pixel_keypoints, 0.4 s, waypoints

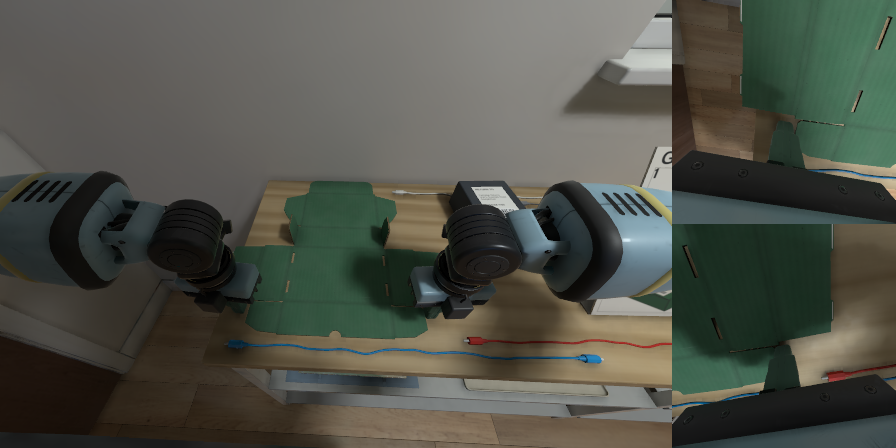R 177 163 447, 1 67 74, 100 -3 2, 0. L -183 155 454, 0 67 74, 99 9 -8, 0. Base. Camera 452, 0 -67 -74

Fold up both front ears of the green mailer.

R612579503584627502595627502 L385572503413622503403620503 B500500500
